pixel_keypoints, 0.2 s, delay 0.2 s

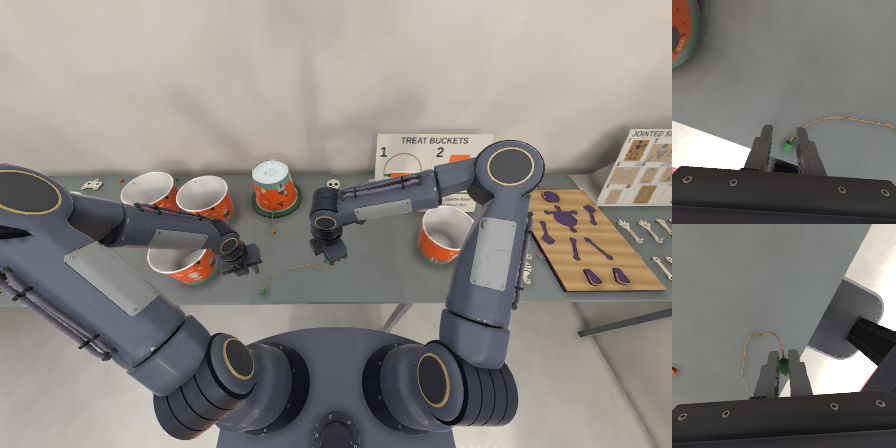R -19 97 676, -1 58 81, 49 71 -50, 10. L -271 151 756, 3 54 84, 94 -30 17, 26. Base. Head 0 54. Camera 777, 0 -58 -81

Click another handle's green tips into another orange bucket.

R492515499492545495495554503 L407567491426590485412591494 B500500500 E500500
